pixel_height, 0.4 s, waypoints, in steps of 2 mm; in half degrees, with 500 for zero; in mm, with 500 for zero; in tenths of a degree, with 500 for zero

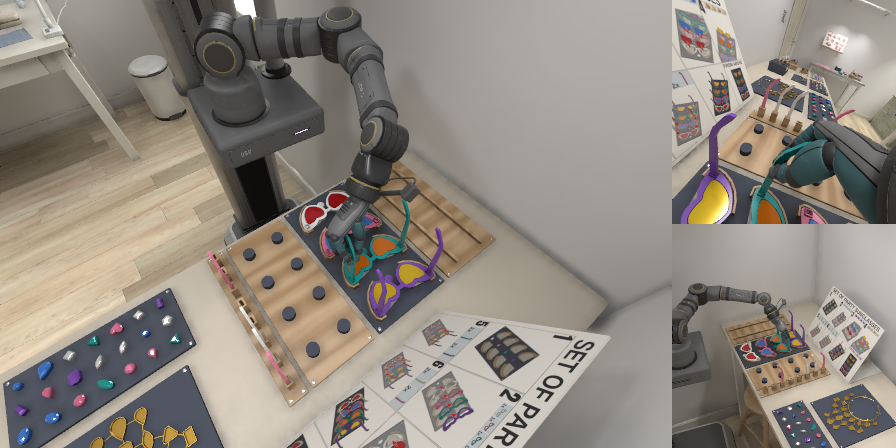R 21 503 274, 19 91 -36, -88 0 -47, 0, tips 13 31 105, 14 44 106, 5 36 55. Base. Camera 1434, -1 82 57, 100 2 0

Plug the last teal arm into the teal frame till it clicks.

R351258463500500500500t502508498i501492497m500501499
